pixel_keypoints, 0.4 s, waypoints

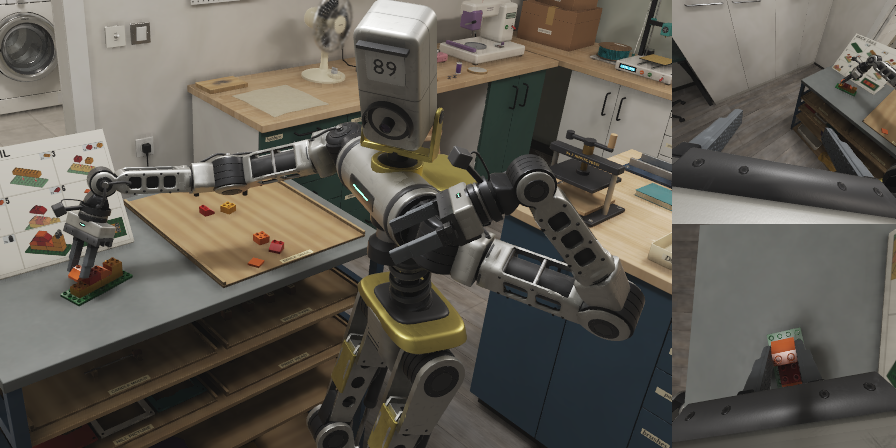R -581 103 1660, -29 95 12, -83 -31 46, 31. L 94 22 1096, -89 40 22, 7 -35 93, 110. Base. Camera 985, 7 -88 -47

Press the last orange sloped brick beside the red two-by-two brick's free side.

R257495502246571506241567497 L636472501
